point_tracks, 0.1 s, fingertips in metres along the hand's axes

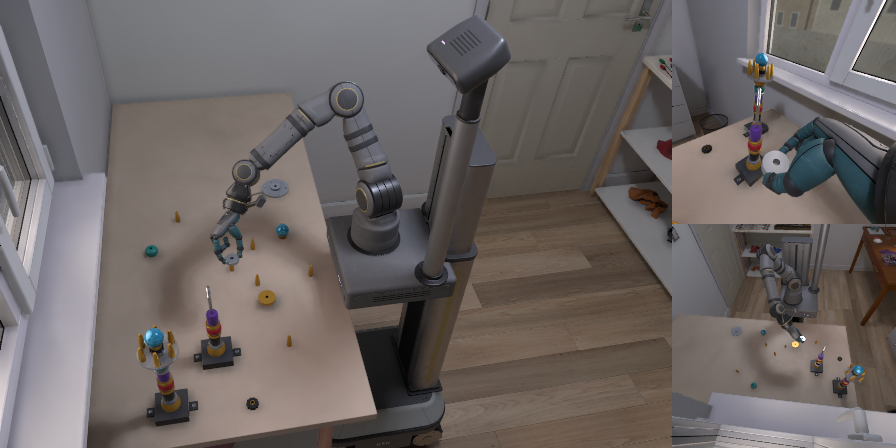R -266 84 1614, 24 93 28, -85 34 -40, 18, tips 13 18 104, 12 59 105, 5 38 53. Base. Camera 1453, 5 -71 -70
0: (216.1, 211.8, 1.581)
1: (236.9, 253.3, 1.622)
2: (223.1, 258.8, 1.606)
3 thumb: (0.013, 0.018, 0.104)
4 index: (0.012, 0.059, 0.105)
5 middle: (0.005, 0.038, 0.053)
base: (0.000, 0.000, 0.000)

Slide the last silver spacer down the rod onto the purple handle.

0: (199.6, 217.6, 1.511)
1: (218.8, 261.5, 1.551)
2: (210.0, 265.1, 1.542)
3 thumb: (0.014, 0.029, 0.102)
4 index: (0.014, 0.048, 0.102)
